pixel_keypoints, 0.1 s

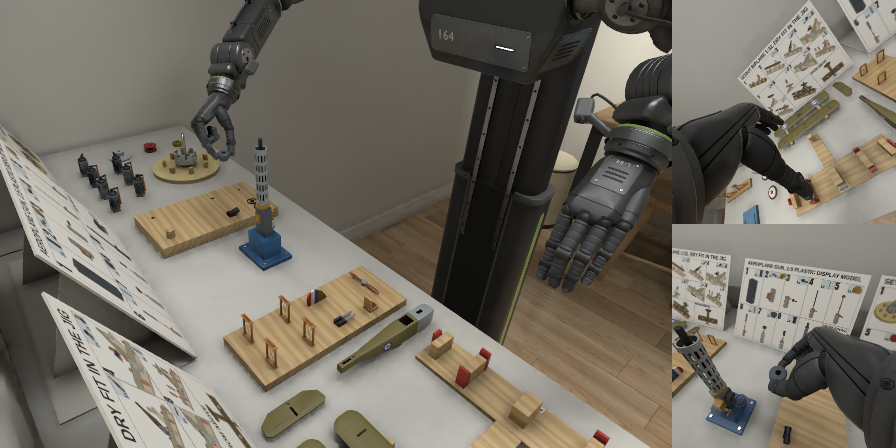R -219 -138 915, 33 94 7, -78 31 -54, 11, tips 12 22 105, 13 53 106, 5 37 54, -8 35 49, -18 34 45. L 258 36 531, -4 84 55, 73 -35 59, 81, tips 13 10 103, 18 -89 104, 3 -90 105, -11 -90 102, -24 -88 86. Base. Camera 1384, 4 -84 -54

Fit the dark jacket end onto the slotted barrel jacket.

R376273437407366440397369444t501510498i501490497m500500500r500500501l500500500 L767400500749522500708574500
